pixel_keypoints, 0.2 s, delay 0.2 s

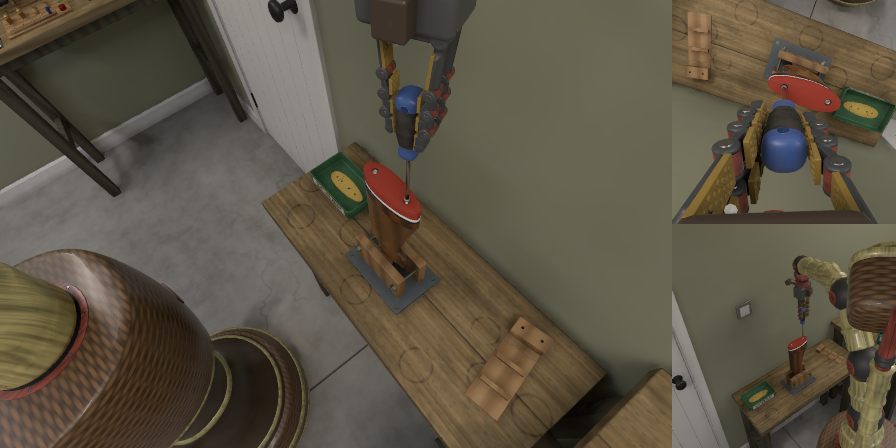R 85 -119 424, 14 50 85, -83 -40 38, 30. Base. Camera 813, -13 -50 -86

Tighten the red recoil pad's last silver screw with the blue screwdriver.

R577186488577347503568333482 B500500500
